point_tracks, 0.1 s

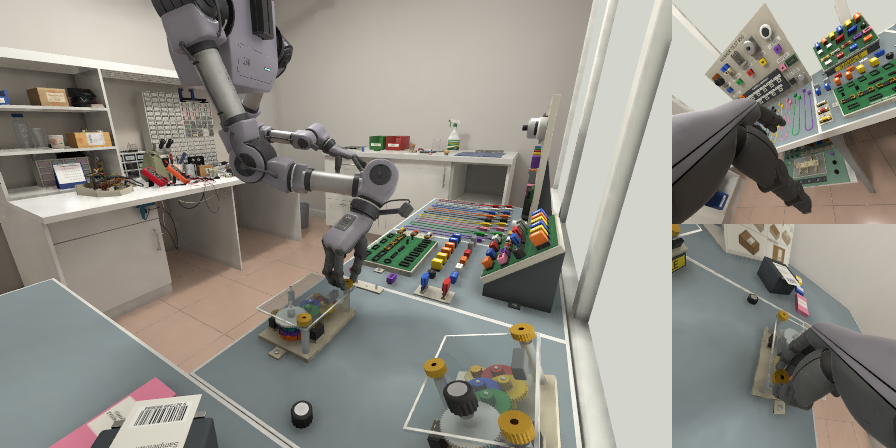R 24 117 625, 1 95 32, -77 21 -60, 18, tips 13 30 124, 22 63 126, 5 63 125, -12 43 56, -28 40 51. L 59 -187 1207, 25 94 25, -94 17 29, 96, tips 15 12 123, 26 -105 124, 5 -106 125, -16 -106 122, -40 -102 103. Base. Camera 391, -1 -95 -31
0: (346.6, 224.5, 0.588)
1: (353.2, 276.5, 0.637)
2: (339.5, 282.3, 0.614)
3: (0.013, 0.030, 0.124)
4: (0.022, 0.063, 0.126)
5: (0.005, 0.063, 0.125)
6: (-0.012, 0.043, 0.056)
7: (-0.028, 0.040, 0.051)
10: (342.7, 146.2, 1.177)
11: (336.2, 179.3, 1.224)
12: (363.9, 173.1, 1.191)
13: (0.015, 0.012, 0.123)
14: (0.026, -0.105, 0.124)
15: (0.005, -0.106, 0.125)
16: (-0.016, -0.106, 0.122)
17: (-0.040, -0.102, 0.103)
base: (0.000, 0.000, 0.000)

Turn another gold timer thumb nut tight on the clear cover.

0: (347.1, 224.3, 0.587)
1: (351.3, 275.5, 0.640)
2: (342.3, 283.3, 0.610)
3: (0.011, 0.031, 0.124)
4: (0.022, 0.063, 0.125)
7: (-0.027, 0.040, 0.051)
10: (342.8, 146.2, 1.177)
11: (336.3, 179.3, 1.224)
12: (364.1, 173.0, 1.190)
